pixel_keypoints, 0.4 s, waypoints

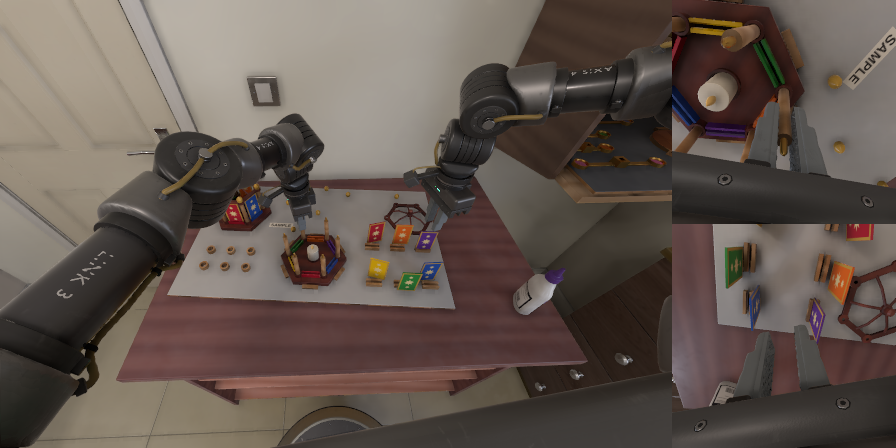R 230 -7 617, 0 66 75, -31 -71 63, 20. L -100 -1 752, 0 66 75, -33 -71 62, 11. Base. Camera 663, 0 -66 -75

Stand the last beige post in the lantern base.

L460455511464497505466505514 B500500500
